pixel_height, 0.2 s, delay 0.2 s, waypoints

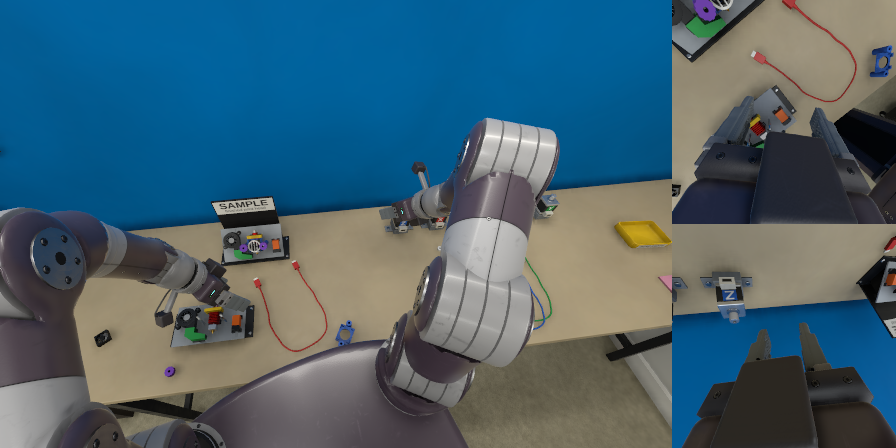R 153 613 516, -41 77 49, -86 -15 -49, 43. L -245 640 287, 30 94 15, 75 -14 -65, 83. Base. Camera 772, 0 79 61, 100 0 0

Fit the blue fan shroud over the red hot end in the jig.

R391210158500500500500 L258294128493535504500 B500500500
